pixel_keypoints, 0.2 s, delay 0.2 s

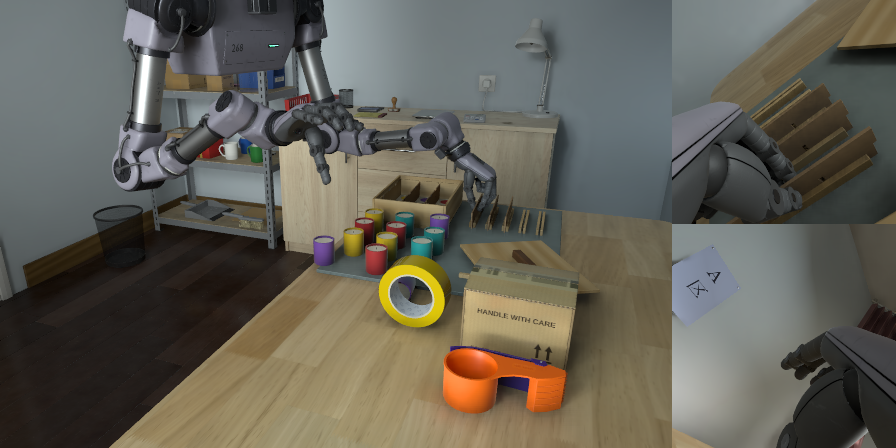R 5 -120 906, 50 73 -47, 38 -67 -63, 96, tips 15 -12 123, 26 105 124, 5 106 125, -16 106 122, -40 102 103. L 374 -49 1423, 2 94 35, -93 -11 35, 1, tips 15 -38 125, 21 -53 126, 5 -54 126, -11 -40 66, -27 -37 60. Base. Camera 496, -2 -94 -35

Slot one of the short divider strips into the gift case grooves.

R468325500 L644375487638442487643443488t503474487i499513494m500511493r500500497l500500497 B500500500
